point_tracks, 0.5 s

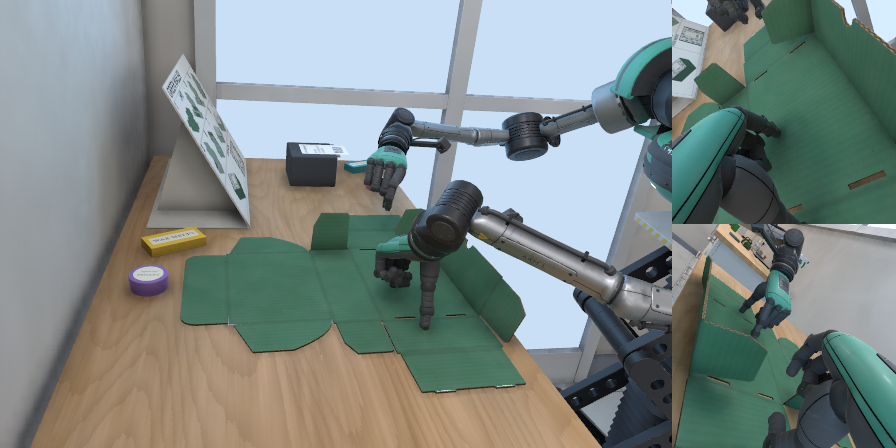R 98 -28 1048, -22 97 -9, -7 -11 -99, 25, tips 16 19 109, 16 75 111, 6 44 73, -10 40 65, -21 39 58. L 111 117 846, -9 91 41, 30 42 -86, 73, tips 15 14 122, 15 -103 124, 6 -44 74, -10 -40 66, -21 -39 60. Base. Camera 454, 8 -91 -41
0: (399.0, 148.3, 1.059)
1: (385.6, 209.9, 1.070)
2: (386.2, 206.7, 1.025)
3: (0.016, 0.019, 0.109)
4: (0.016, 0.075, 0.111)
5: (0.006, 0.044, 0.073)
6: (-0.010, 0.040, 0.065)
7: (-0.021, 0.039, 0.058)
10: (418.8, 228.4, 0.796)
11: (419.4, 315.4, 0.806)
12: (394.9, 283.0, 0.886)
13: (0.015, 0.014, 0.122)
14: (0.015, -0.103, 0.124)
15: (0.006, -0.044, 0.074)
16: (-0.010, -0.040, 0.066)
17: (-0.021, -0.039, 0.060)
base: (0.000, 0.000, 0.000)

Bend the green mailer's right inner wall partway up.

0: (378.9, 153.3, 1.086)
1: (365.3, 208.4, 1.139)
2: (360.7, 212.3, 1.092)
3: (0.016, 0.016, 0.106)
4: (0.016, 0.078, 0.107)
5: (0.006, 0.044, 0.075)
6: (-0.010, 0.040, 0.066)
7: (-0.021, 0.039, 0.060)
10: (416.5, 242.0, 0.803)
11: (415.9, 325.2, 0.819)
12: (395.9, 297.6, 0.886)
13: (0.013, 0.007, 0.123)
14: (0.017, -0.091, 0.128)
15: (0.007, -0.043, 0.074)
